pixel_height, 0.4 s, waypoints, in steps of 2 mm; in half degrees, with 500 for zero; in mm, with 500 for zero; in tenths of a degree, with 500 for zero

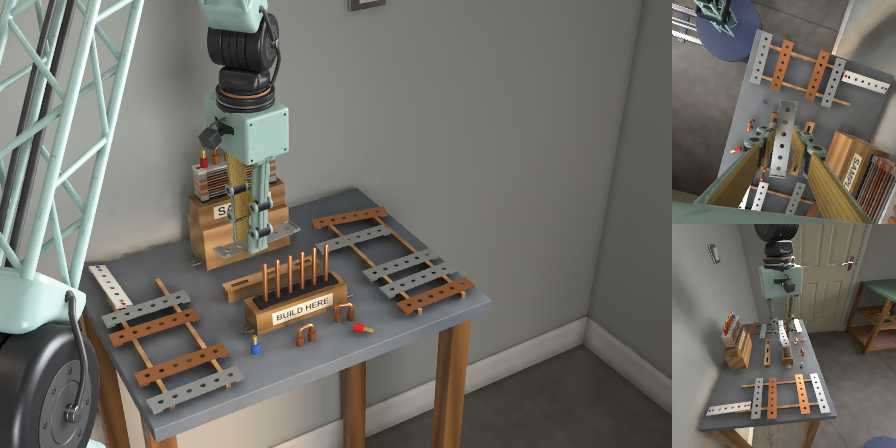R -151 808 1251, -3 100 0, -63 -2 78, 31. Base. Camera 1795, -1 53 85, 100 1 0

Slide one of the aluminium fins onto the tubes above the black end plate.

R285233486500518496492 B500500500
